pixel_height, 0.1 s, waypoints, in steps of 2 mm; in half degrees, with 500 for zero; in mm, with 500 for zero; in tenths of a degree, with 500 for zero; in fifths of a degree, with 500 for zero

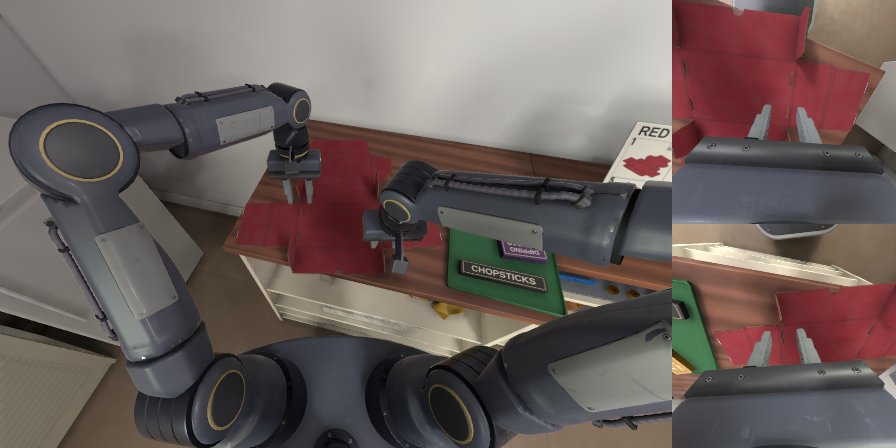R 107 501 301, 0 98 22, -100 0 0, 36. L -88 498 427, 1 99 -15, -100 1 0, 36. Base. Head 0 55. Camera 1405, 0 82 57, 100 0 0

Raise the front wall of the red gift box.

R389246451517500500500 L299176453496500500500 B501501500 E500498
